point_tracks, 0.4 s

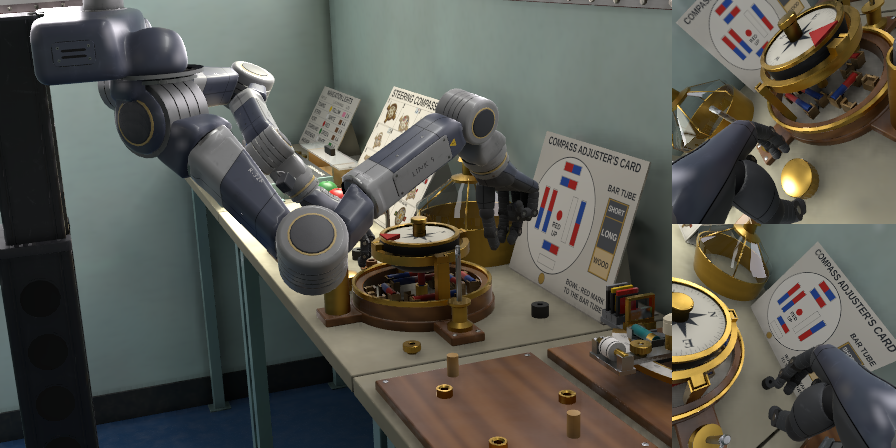R 253 21 1530, 6 96 26, 62 -24 75, 21, tips 15 29 124, 23 65 126, 6 65 125, -10 40 66, -22 39 60. L 9 65 1796, 6 96 26, -100 7 -1, 59, tips 15 -10 124, 24 -84 126, 7 -84 125, -10 -40 66, -21 -40 59. Base. Camera 588, -6 -96 -26
0: (498.0, 160.1, 1.499)
1: (492.7, 240.1, 1.514)
2: (506.1, 233.3, 1.545)
3: (0.015, 0.029, 0.124)
4: (0.023, 0.065, 0.126)
5: (0.006, 0.065, 0.125)
6: (-0.010, 0.040, 0.066)
7: (-0.022, 0.039, 0.060)
10: (335.9, 194.6, 1.765)
11: (318.1, 260.6, 1.796)
12: (361.9, 257.6, 1.797)
13: (0.015, -0.010, 0.124)
14: (0.024, -0.084, 0.126)
15: (0.007, -0.084, 0.125)
16: (-0.010, -0.040, 0.066)
17: (-0.021, -0.040, 0.059)
base: (0.000, 0.000, 0.000)

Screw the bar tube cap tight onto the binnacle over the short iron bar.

0: (497.8, 160.1, 1.499)
1: (492.6, 240.0, 1.514)
2: (505.9, 233.3, 1.545)
7: (-0.021, 0.039, 0.060)
10: (337.4, 205.9, 1.770)
11: (319.7, 271.6, 1.800)
12: (363.2, 268.6, 1.802)
14: (0.024, -0.084, 0.125)
15: (0.007, -0.084, 0.126)
17: (-0.021, -0.039, 0.059)
